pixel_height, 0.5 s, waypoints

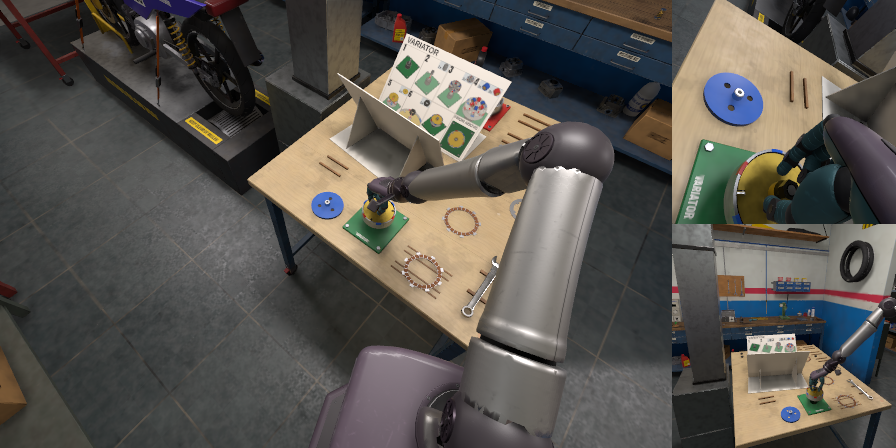R 121 802 563, 0 100 0, -49 0 87, 12, tips 15 28 125, 15 65 126, 7 43 74, -10 40 66, -21 39 60. Base. Camera 913, 0 85 53, 100 0 0

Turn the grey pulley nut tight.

R381200110500500500499t500500500i500499499m500500500r500500500l500500500 B500500500
